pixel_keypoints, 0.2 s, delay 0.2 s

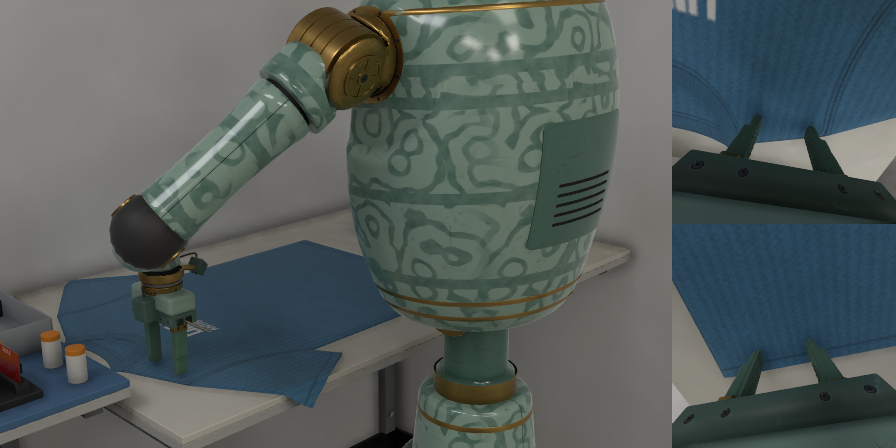R 170 95 1864, 2 96 27, -69 -18 70, 60. L -268 215 1460, 2 96 27, 70 18 -70, 60. Base. Camera 614, -2 -96 -27

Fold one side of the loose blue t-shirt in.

R582487501 L328599501 B500500500
